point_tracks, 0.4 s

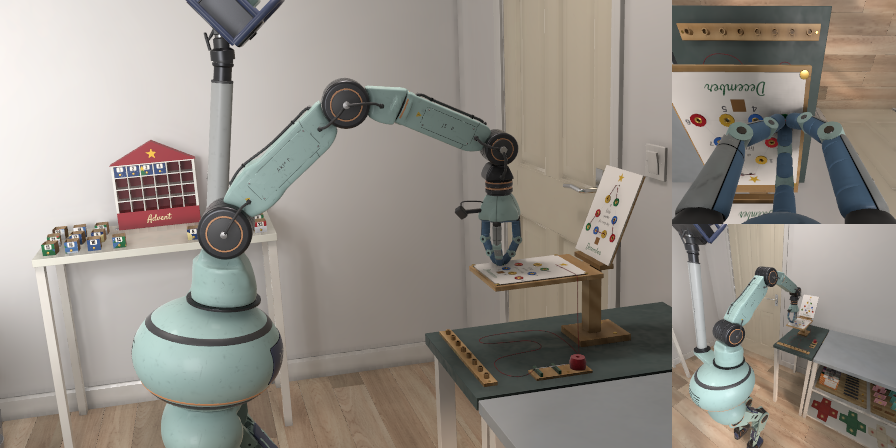R 370 76 1783, 7 97 24, 34 -24 91, 3, tips 0 -8 148, 9 6 147, -8 6 148. Base. Camera 1517, -7 -97 -24
0: (498.3, 205.0, 1.755)
1: (498.4, 258.4, 1.772)
2: (500.0, 255.5, 1.793)
3: (0.000, -0.008, 0.148)
4: (0.009, 0.006, 0.147)
5: (-0.008, 0.006, 0.148)
base: (0.000, 0.000, 0.000)

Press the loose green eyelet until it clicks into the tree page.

0: (498.3, 204.7, 1.754)
1: (497.6, 259.5, 1.762)
2: (500.5, 253.9, 1.803)
3: (0.000, -0.020, 0.146)
4: (0.018, 0.011, 0.146)
5: (-0.019, 0.011, 0.147)
